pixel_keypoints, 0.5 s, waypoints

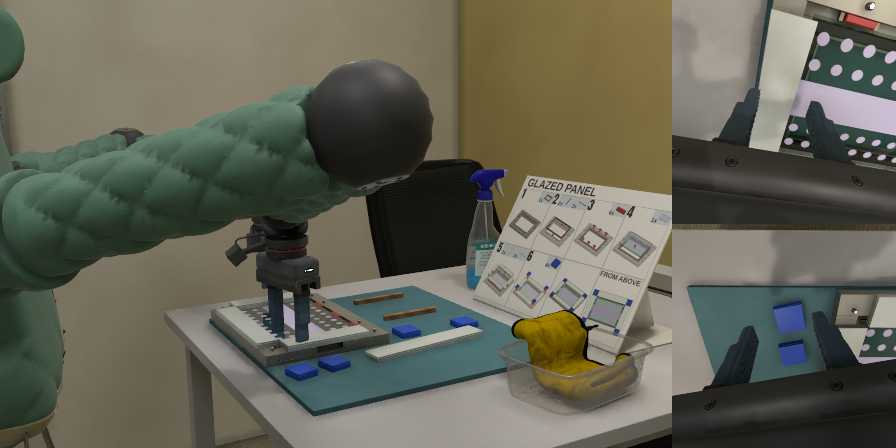R -74 168 1222, 3 98 18, -64 -12 76, 56. L -134 128 1593, 3 98 17, 44 14 -89, 47. Camera 476, -3 -98 -18

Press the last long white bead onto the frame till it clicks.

R450547500467664500439647500 L513508442524603440505591446
